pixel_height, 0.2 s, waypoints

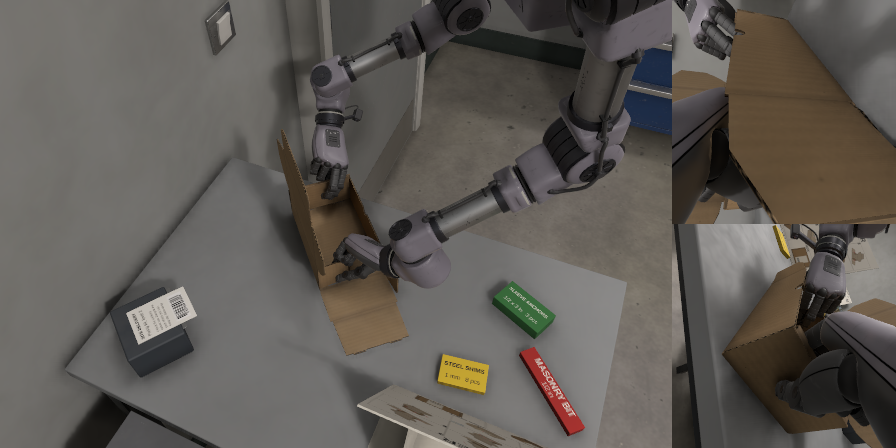R -75 973 880, -37 88 -30, 33 -18 -93, 3, tips 15 55 121, 23 72 125, 5 75 124, -12 43 55, -28 40 51. L -39 990 657, -67 72 -14, 33 12 -94, 0, tips 9 -39 124, 21 -50 125, 5 -50 124, -12 -43 55, -28 -41 51. Base. Camera 1012, -4 78 62, 100 5 0

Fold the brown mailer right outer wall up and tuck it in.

R325187039508498504497t505526483i498476493m500495499r500500501l500499500 L344273014501501498501t512463480i498517491m500516490r500501501l500500500 B500500500
